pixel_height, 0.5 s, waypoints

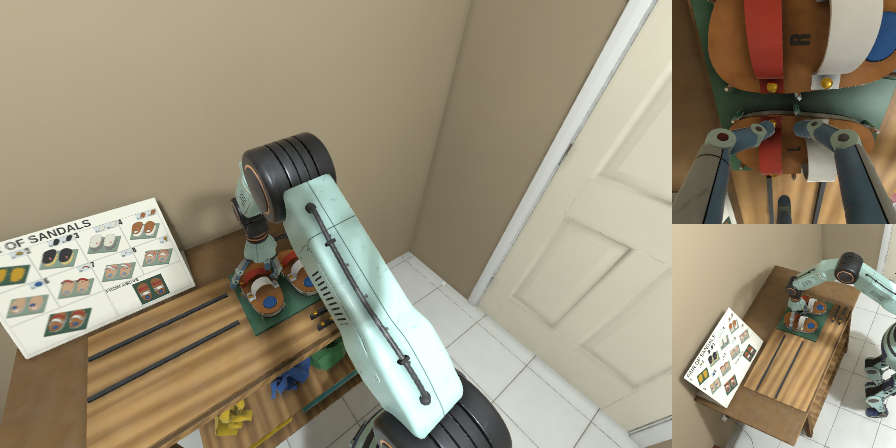R -216 668 550, 0 100 0, 7 0 -100, 80, tips 0 -21 147, 18 11 146, -88 51 135. Base. Camera 737, 0 65 76, 100 0 0

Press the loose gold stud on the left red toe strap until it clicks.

R266272067500500500501t500500499i501500501m500500500 B500500500
